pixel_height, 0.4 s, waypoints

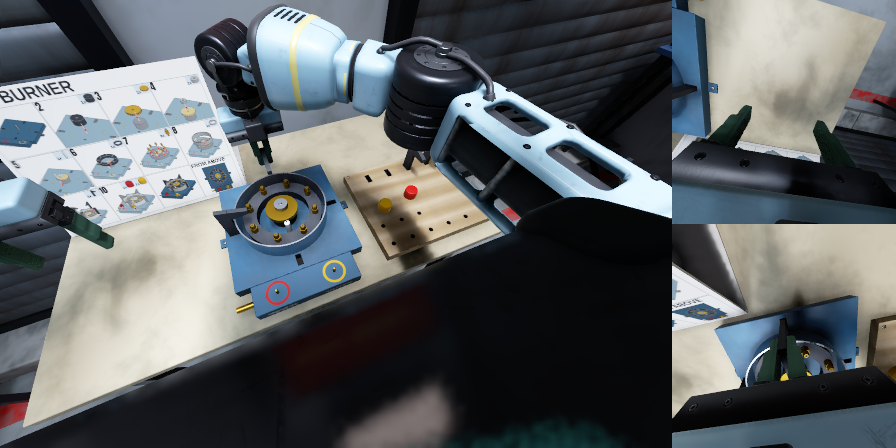R -167 362 410, 0 100 0, 93 0 37, 10. L -415 317 150, 0 100 0, -93 0 -37, 87. Base. Head -22 58. Camera 454, 0 85 53, 100 0 0

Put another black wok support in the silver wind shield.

R265160082499500500490 L068249137500499500500 B500500500 E500500
